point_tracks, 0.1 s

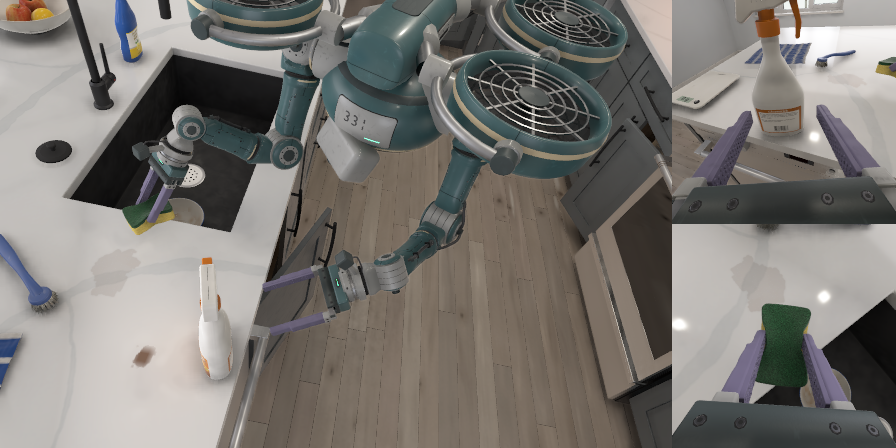R -422 -33 1003, -53 76 37, -64 -65 42, 44. L -117 155 834, -96 29 -2, -24 -78 57, 80. Camera 1131, 15 -62 -77
0: (167.3, 164.8, 0.959)
1: (152.8, 217.6, 0.990)
2: (139.6, 199.4, 1.017)
10: (334.2, 287.9, 0.836)
11: (268.1, 283.4, 0.863)
12: (276.8, 331.2, 0.806)

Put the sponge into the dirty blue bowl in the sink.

0: (174.8, 147.8, 0.988)
1: (157.7, 196.8, 1.026)
2: (150.1, 178.6, 1.057)
10: (334.2, 287.8, 0.837)
11: (268.1, 283.4, 0.863)
12: (276.9, 331.2, 0.806)
